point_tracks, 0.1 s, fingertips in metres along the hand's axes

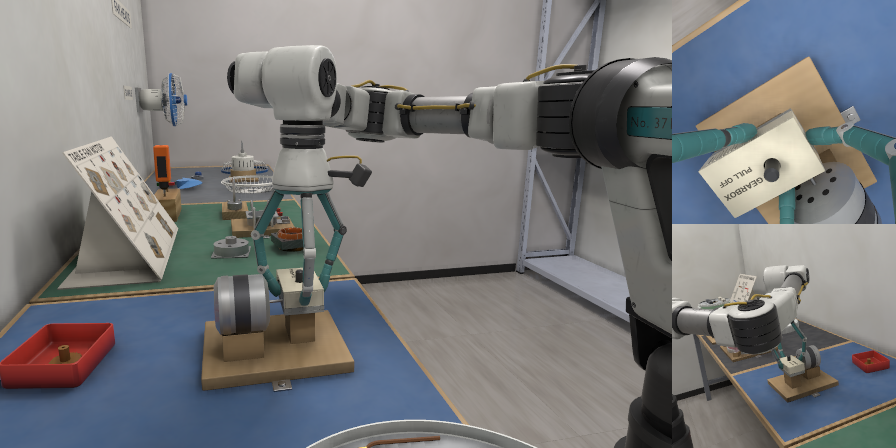R -48 95 692, -2 97 23, -74 14 -66, 53, tips 0 -35 198, 24 15 197, -30 21 199. Camera 357, 0 -97 -24
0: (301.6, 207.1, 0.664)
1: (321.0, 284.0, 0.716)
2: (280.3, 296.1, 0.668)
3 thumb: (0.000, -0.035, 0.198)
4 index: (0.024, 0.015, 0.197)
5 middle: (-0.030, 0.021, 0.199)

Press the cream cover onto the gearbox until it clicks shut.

0: (301.0, 205.1, 0.665)
1: (320.5, 281.8, 0.718)
2: (279.3, 294.0, 0.669)
5 middle: (-0.031, 0.021, 0.199)
